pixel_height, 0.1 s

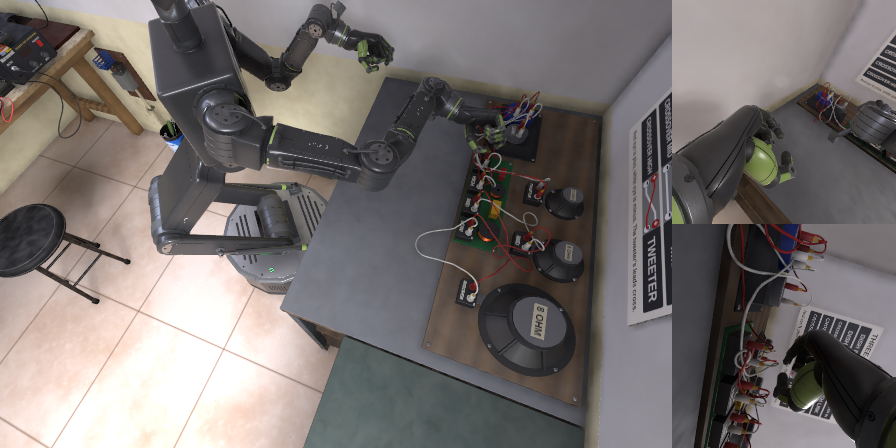R 342 706 562, 28 40 -87, 96 -10 27, 5, tips 17 33 107, 18 62 108, 6 44 75, -10 40 66, -21 39 60. L 78 664 853, 43 61 -67, -83 -2 -55, 10, tips 17 -29 107, 18 -65 108, 6 -43 74, -10 -40 66, -22 -39 59. Base. Camera 807, -8 88 46, 100 9 0

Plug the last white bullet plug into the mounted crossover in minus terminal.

R490141134502499501501t501500500i500500500m500500500l500500500 L382069144500500500500t500500500i500500500m500499500r500500500l500500500
